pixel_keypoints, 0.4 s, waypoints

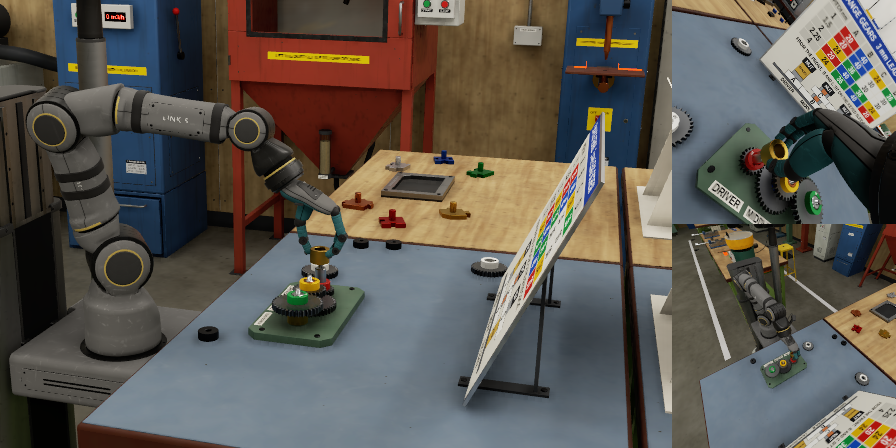R -27 39 1482, -1 96 29, 96 9 -25, 24, tips 13 22 104, 20 58 105, 5 58 104. Base. Camera 558, 1 -96 -29

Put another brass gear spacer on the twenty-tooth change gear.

R484428502475536500492539503t501515496i499491498m500493498 B500500500
